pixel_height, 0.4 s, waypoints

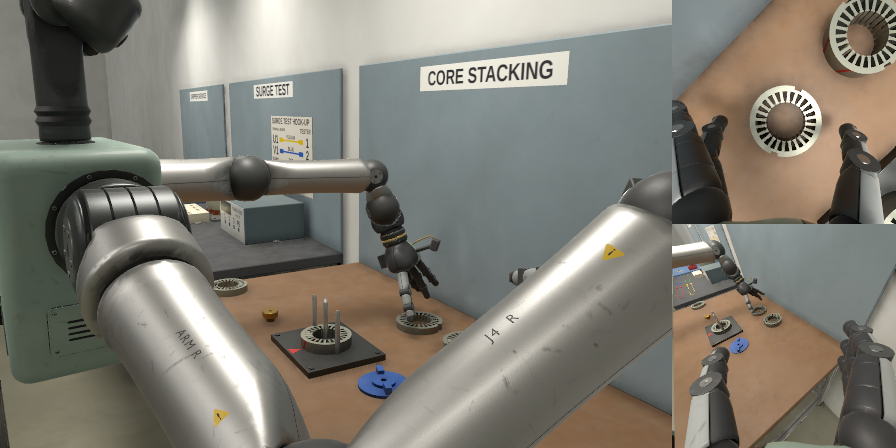R 286 198 602, 13 33 94, 99 4 -15, 126, tips 0 -75 145, 23 74 147, 0 74 147, -23 74 147. L 187 443 1209, 35 93 -14, -37 0 -93, 126, tips 0 76 145, 23 -103 129, 0 -74 147, -23 -101 131. Base. Camera 499, 0 21 98, 100 1 0

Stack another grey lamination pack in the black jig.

R588282301500500500500 L417303053500501500500t500498500i500500500m500501500r500498499 B500500500
